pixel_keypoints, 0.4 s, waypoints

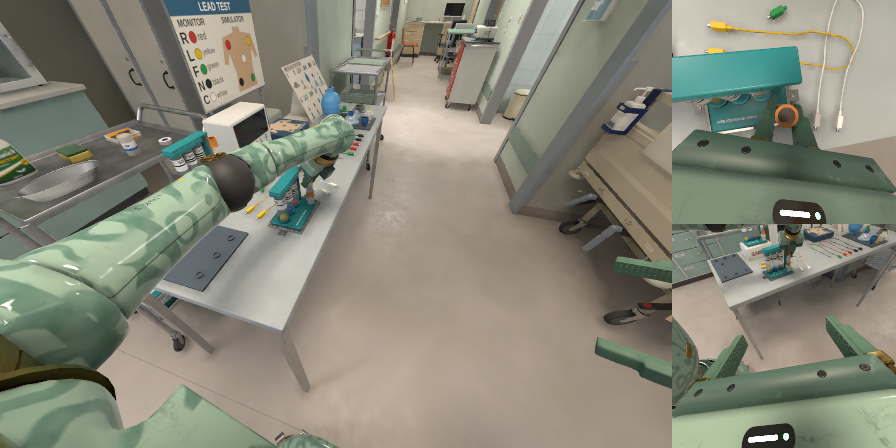R 318 90 249, -61 -14 78, 66 -63 40, 110. L -87 -134 707, -42 39 82, 60 -56 57, 22. Base. Camera 495, 0 -71 -70

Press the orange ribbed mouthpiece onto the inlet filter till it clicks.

R929730496 L485399497478430503466442492 B500499500
